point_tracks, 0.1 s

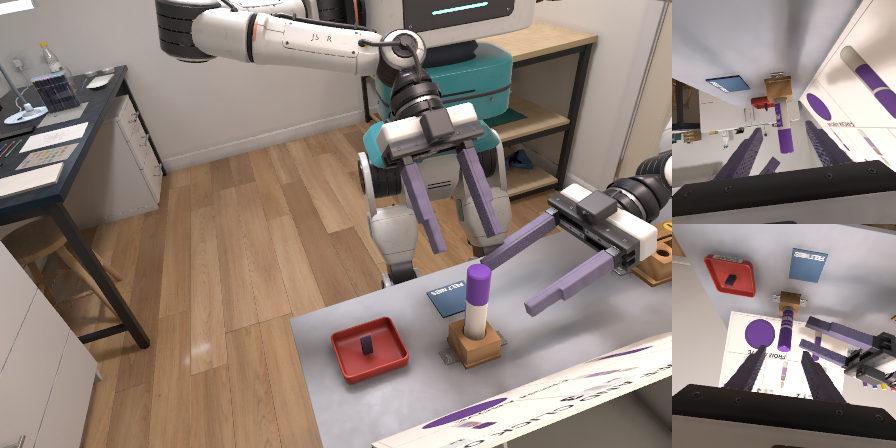R 166 15 538, 30 94 -16, 95 -28 15, 66. L 237 79 562, -83 56 0, 34 51 -79, 80. Base. Camera 540, -14 -80 -59
0: (432.5, 149.5, 0.557)
1: (433.5, 243.9, 0.531)
2: (493.4, 225.3, 0.544)
10: (584.4, 231.9, 0.562)
11: (537.2, 306.4, 0.523)
12: (487.2, 260.1, 0.601)
base: (0.000, 0.000, 0.000)

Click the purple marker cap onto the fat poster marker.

0: (424.0, 120.8, 0.556)
1: (420.2, 215.4, 0.531)
2: (488.4, 195.0, 0.545)
10: (607.5, 209.0, 0.552)
11: (560.3, 283.1, 0.514)
12: (506.9, 238.8, 0.592)
